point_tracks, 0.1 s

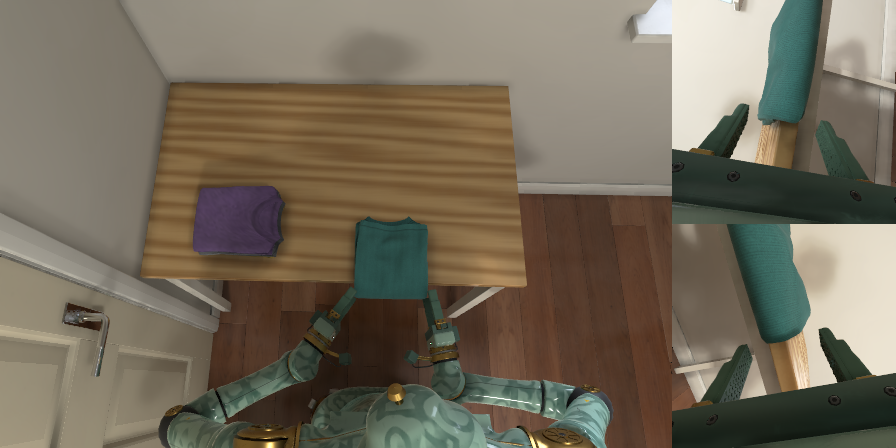R 235 188 1210, -16 -91 38, -2 -38 -92, 74. L 37 183 1217, 60 -74 29, 1 38 93, 74. Base. Camera 2015, -3 -31 -95
0: (440.9, 346.4, 1.164)
1: (426.1, 302.4, 1.253)
2: (432.0, 293.4, 1.167)
10: (320.7, 334.5, 1.182)
11: (349.5, 300.1, 1.260)
12: (350.1, 291.3, 1.173)
base: (0.000, 0.000, 0.000)

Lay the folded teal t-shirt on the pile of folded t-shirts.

0: (434.8, 344.9, 1.171)
1: (420.9, 300.2, 1.257)
2: (426.3, 292.5, 1.169)
10: (325.5, 332.6, 1.187)
11: (354.1, 297.4, 1.263)
12: (354.9, 289.9, 1.175)
